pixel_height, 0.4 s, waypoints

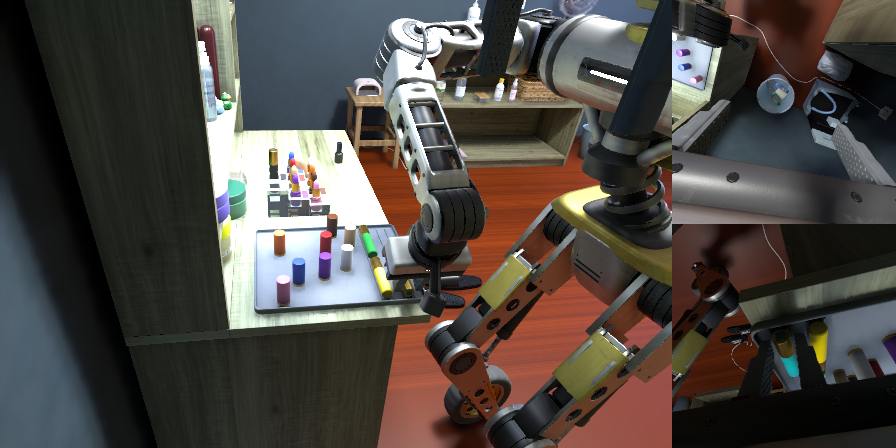R 137 446 541, -7 88 46, -99 0 -15, 24. L 138 62 277, 0 100 0, 33 0 -95, 110. Base. Camera 469, 3 53 85, 100 -5 0

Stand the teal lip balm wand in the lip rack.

R407282024500500500486 B499500500
